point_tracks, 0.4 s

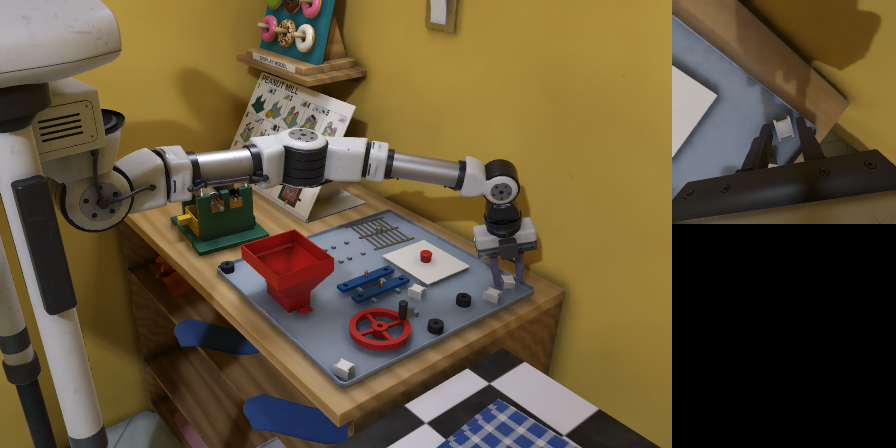R 344 105 1261, 21 81 55, 98 -17 -13, 34. Base. Camera 693, 1 -89 -46
0: (502.7, 226.8, 1.195)
1: (493.3, 277.3, 1.264)
2: (520.4, 273.1, 1.257)
base: (0.000, 0.000, 0.000)

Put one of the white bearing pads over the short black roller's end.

0: (502.6, 226.7, 1.195)
1: (501.7, 275.8, 1.262)
2: (511.8, 274.2, 1.259)
